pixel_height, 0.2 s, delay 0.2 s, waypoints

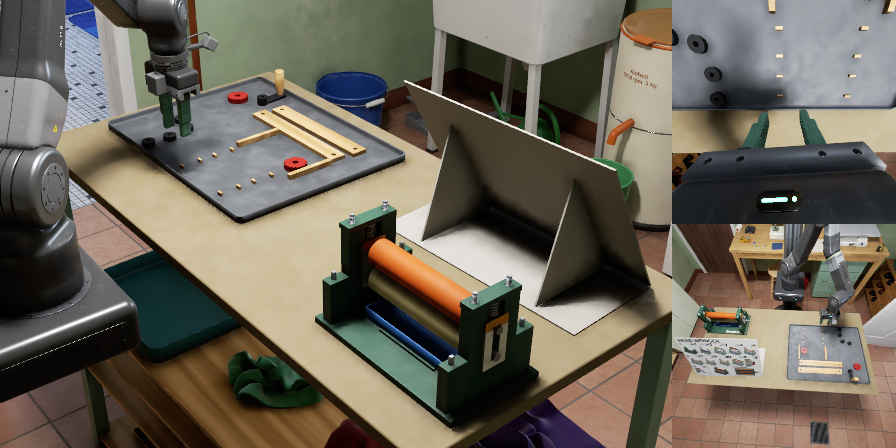R -311 788 1682, 0 100 -1, 68 -1 -73, 44. Base. Camera 890, -1 51 86, 100 1 0

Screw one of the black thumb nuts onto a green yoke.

R153120074500502501501 B500500500
